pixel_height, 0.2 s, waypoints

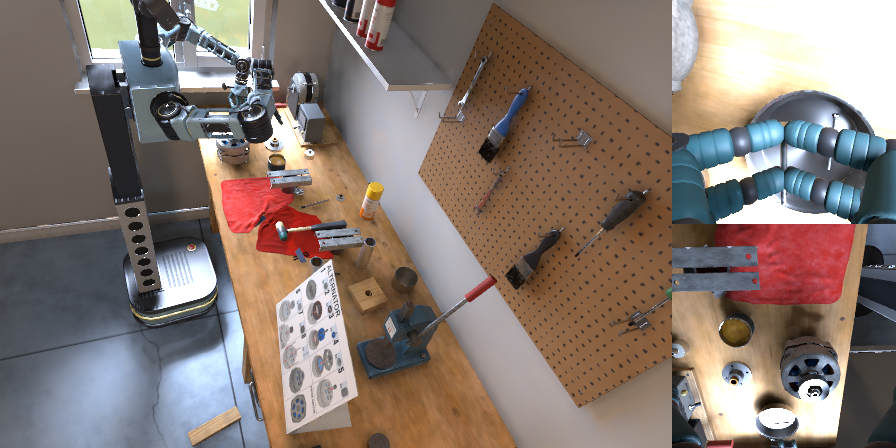R -124 964 1382, 0 100 0, -95 0 -32, 112, tips 18 -87 118, 19 89 117, -19 89 117, -19 -88 118. L -260 1179 1756, -8 96 -26, -51 18 84, 0, tips 19 7 108, 19 -7 108, -19 -6 108, -19 6 108. Base. Camera 1281, 14 72 68, 98 -19 0

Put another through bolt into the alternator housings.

R257121317t500498499i500500500m500500500r500499499 L234109118478493507501t500492493i500512490m500511490r500488490 B500500500
